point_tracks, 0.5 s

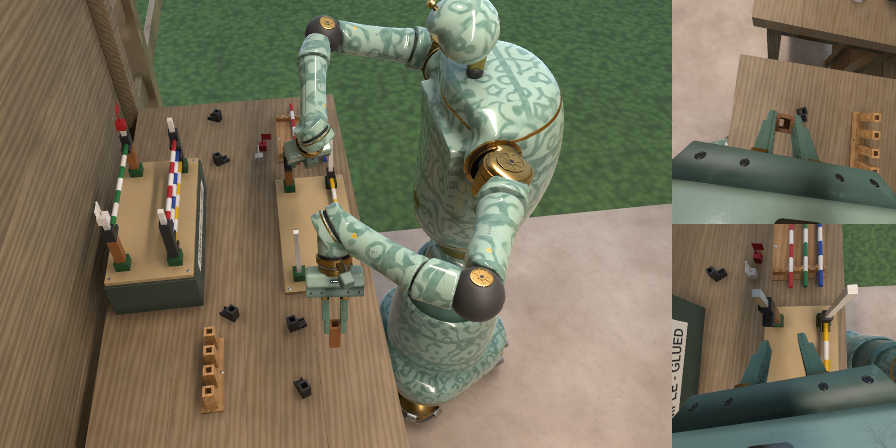R -87 -164 1517, -18 20 96, 94 -25 23, 38. L -2 203 1153, 1 95 30, -100 2 -3, 21. Base. Camera 1188, 0 -67 -74
0: (307.7, 144.8, 1.402)
1: (291.0, 162.6, 1.511)
2: (312.1, 157.6, 1.524)
10: (333.4, 268.9, 1.117)
11: (323.7, 325.4, 1.152)
12: (344.4, 324.9, 1.154)
base: (0.000, 0.000, 0.000)

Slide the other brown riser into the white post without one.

0: (286.8, 111.8, 1.459)
1: (267.0, 132.2, 1.560)
2: (285.8, 125.0, 1.581)
10: (314.0, 210.7, 1.155)
11: (308.6, 267.4, 1.190)
12: (324.8, 266.4, 1.192)
